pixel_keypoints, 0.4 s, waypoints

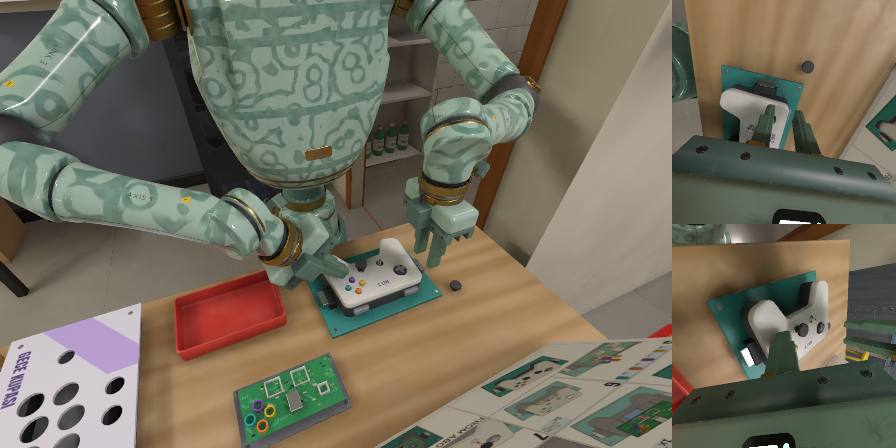R 7 79 556, 64 38 67, 66 -71 -23, 0. L 152 49 540, 2 76 64, 39 59 -71, 26. Base. Camera 1302, -2 -76 -65

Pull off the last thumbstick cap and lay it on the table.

R453536505498577506508562504 L537456512540557511526530510 B500500500
